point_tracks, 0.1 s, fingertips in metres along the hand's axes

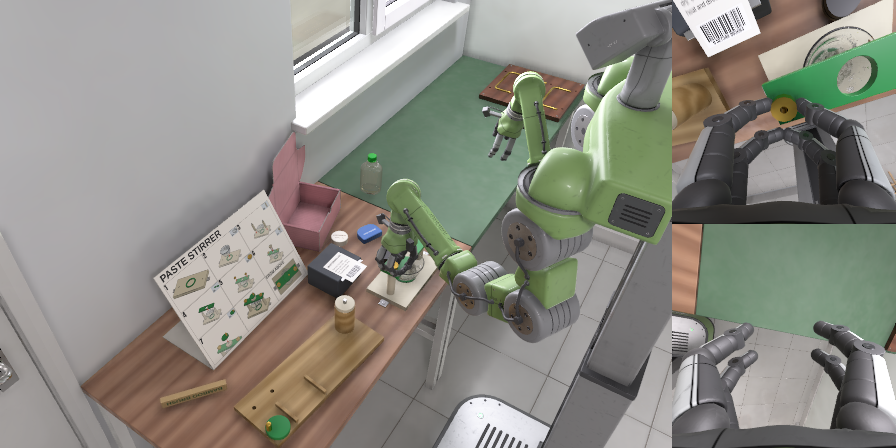R 499 -241 1784, -7 48 87, 28 -83 48, 66, tips 19 -41 147, 18 41 147, -18 41 147, -18 -41 146. L 165 120 1588, 0 75 67, 83 -36 41, 22, tips 19 18 146, 18 -19 146, -18 -6 142, -18 5 141. Base. Camera 1275, 0 -75 -67
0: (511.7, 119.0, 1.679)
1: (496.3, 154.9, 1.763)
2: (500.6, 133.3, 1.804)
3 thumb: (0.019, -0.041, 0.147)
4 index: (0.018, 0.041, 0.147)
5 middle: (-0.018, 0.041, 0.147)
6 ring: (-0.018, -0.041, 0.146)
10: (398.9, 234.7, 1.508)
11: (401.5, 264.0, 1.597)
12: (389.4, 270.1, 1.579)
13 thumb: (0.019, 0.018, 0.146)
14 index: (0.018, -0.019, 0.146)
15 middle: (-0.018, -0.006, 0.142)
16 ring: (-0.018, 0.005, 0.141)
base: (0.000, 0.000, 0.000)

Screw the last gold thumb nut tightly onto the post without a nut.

0: (511.8, 119.0, 1.678)
1: (496.4, 154.9, 1.762)
2: (500.7, 133.3, 1.803)
3 thumb: (0.019, -0.041, 0.146)
5 middle: (-0.018, 0.042, 0.147)
10: (396.9, 236.0, 1.504)
11: (398.5, 267.8, 1.586)
12: (388.9, 268.9, 1.583)
13 thumb: (0.018, 0.002, 0.139)
14 index: (0.018, 0.005, 0.136)
15 middle: (-0.018, 0.004, 0.137)
16 ring: (-0.018, -0.004, 0.136)
base: (0.000, 0.000, 0.001)
